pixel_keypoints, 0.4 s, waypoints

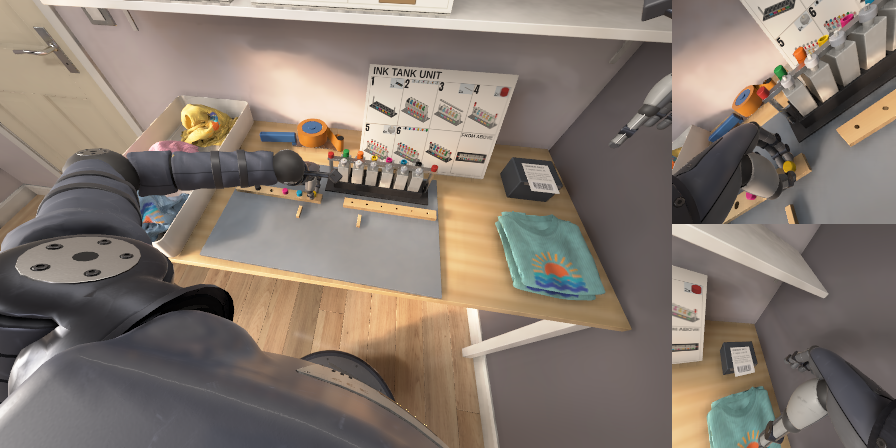R 527 -169 447, 0 56 83, 81 -49 32, 96, tips 15 -12 123, 21 106 124, 4 106 125, -13 107 122, -28 104 102. L -70 -96 759, 0 56 83, -19 82 -55, 11, tips 15 -33 124, 24 -59 125, 7 -57 125, -10 -40 62, -21 -39 56. Base. Head 27 56. Camera 618, 0 -56 -83

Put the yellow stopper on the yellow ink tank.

R868244500 L486367421487425435488417429t500493498i499504498m499505498r500499496l500500497 B500500500
